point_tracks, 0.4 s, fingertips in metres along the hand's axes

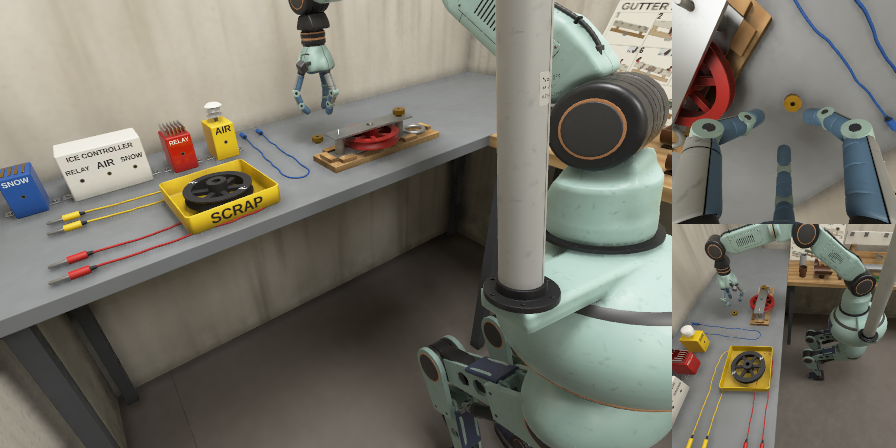R -42 -305 1021, 8 85 52, -68 -34 65, 51, tips 0 -34 146, 29 16 147, -29 17 146. Base. Camera 1180, -8 -84 -53
0: (314.1, 56.5, 0.958)
1: (328.0, 107.9, 0.998)
2: (310.4, 104.0, 1.044)
3 thumb: (0.000, -0.034, 0.146)
4 index: (0.029, 0.016, 0.147)
5 middle: (-0.029, 0.017, 0.146)
base: (0.000, 0.000, 0.000)

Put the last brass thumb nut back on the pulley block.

0: (310.0, 77.5, 0.987)
1: (327.6, 124.6, 1.038)
2: (303.1, 123.8, 1.061)
